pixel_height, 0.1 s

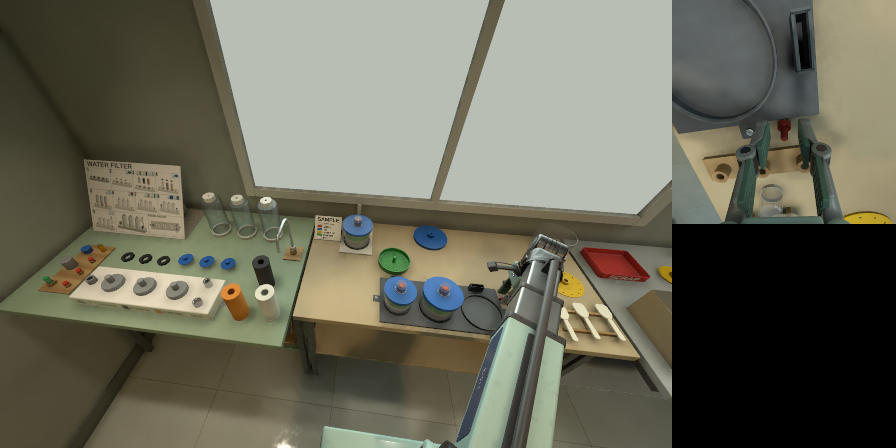R 559 770 489, -7 100 2, 24 0 97, 30. Base. Camera 801, 0 67 74, 100 0 0

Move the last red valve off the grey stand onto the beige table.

R503295031500500500470 B500500500
